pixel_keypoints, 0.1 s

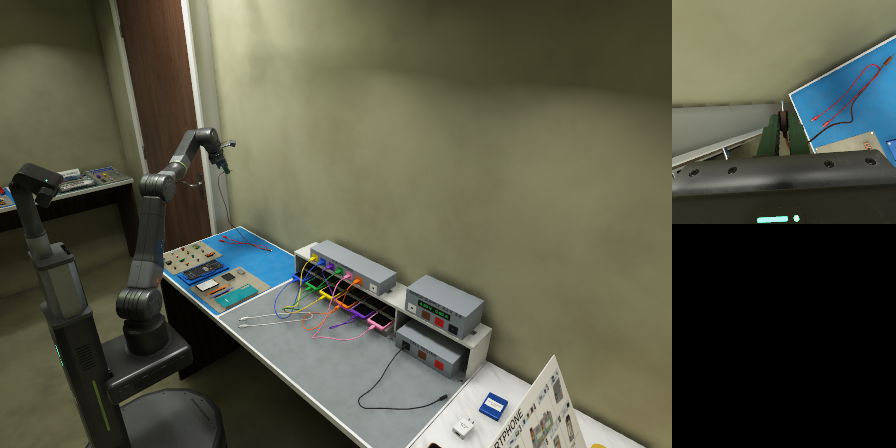R -527 -260 2004, 16 55 82, 38 73 -56, 10. Base. Camera 1013, 1 -90 -43

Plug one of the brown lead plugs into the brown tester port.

R376380480386399484387402489 B500500500
